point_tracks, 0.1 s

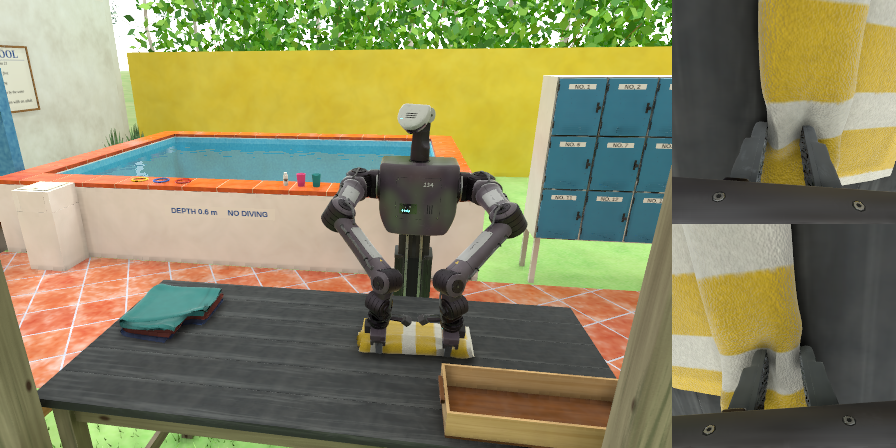R 142 398 1475, 6 78 62, -15 63 -77, 27. L 359 403 1454, 6 78 63, 14 -63 77, 28. Base. Camera 898, -1 -94 -34
0: (378.0, 320.8, 1.400)
1: (378.7, 338.4, 1.493)
2: (377.7, 350.3, 1.457)
10: (449.7, 323.9, 1.379)
11: (445.6, 341.4, 1.472)
12: (446.3, 353.9, 1.436)
base: (0.000, 0.000, 0.000)

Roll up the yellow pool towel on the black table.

0: (378.2, 320.6, 1.404)
1: (378.6, 339.0, 1.494)
2: (377.7, 349.4, 1.463)
10: (449.8, 323.7, 1.383)
11: (445.8, 342.1, 1.474)
12: (446.4, 353.0, 1.441)
